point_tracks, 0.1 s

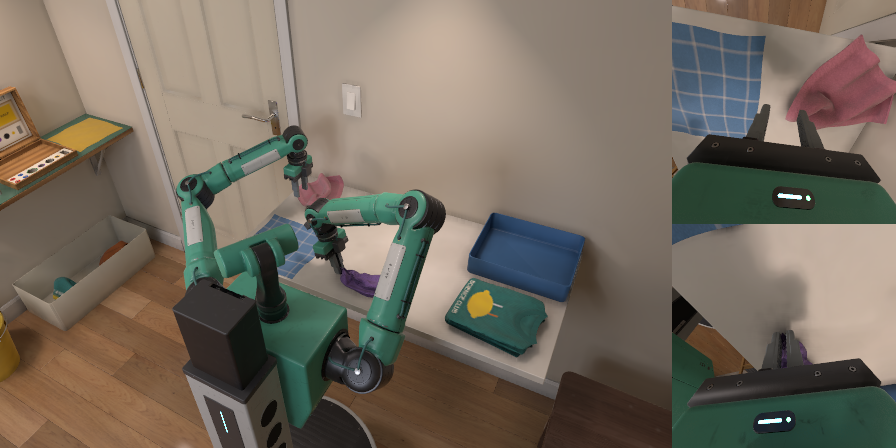R 10 141 1653, 28 84 47, 60 -53 59, 8. L -125 -121 1856, 5 77 64, 52 -56 64, 41. Base. Camera 1952, -5 -78 -63
0: (327.4, 236.1, 1.597)
1: (335.4, 270.0, 1.644)
2: (340.8, 264.8, 1.661)
10: (296.7, 160.5, 1.780)
11: (304.6, 184.6, 1.876)
12: (295.0, 193.5, 1.837)
base: (0.000, 0.000, 0.000)

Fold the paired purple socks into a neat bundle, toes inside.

0: (336.5, 234.2, 1.565)
1: (340.3, 267.2, 1.625)
2: (345.3, 262.1, 1.641)
base: (0.000, 0.000, 0.001)
